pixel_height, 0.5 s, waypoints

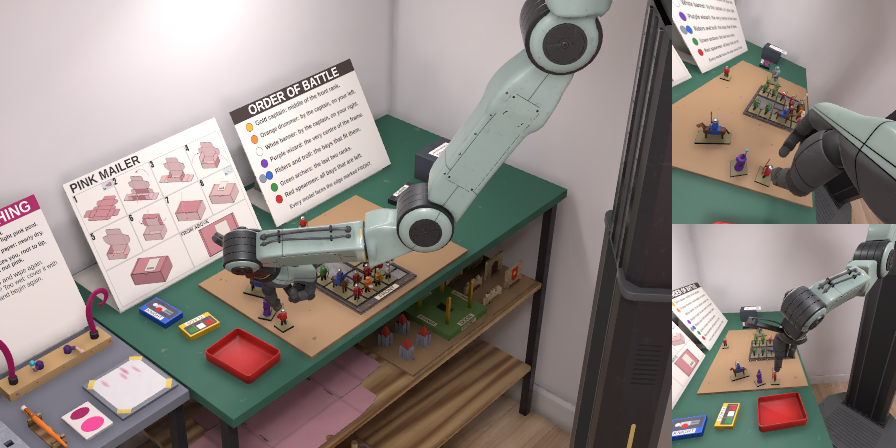R -117 1281 1658, -9 98 19, 80 -4 60, 9, tips 19 36 148, 21 76 150, 8 52 90, -13 49 80. Base. Camera 1370, -1 55 83, 100 1 0

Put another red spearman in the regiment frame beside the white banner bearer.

R283310052500500500501t500500500i500500500m500500500r500500500 B500500500
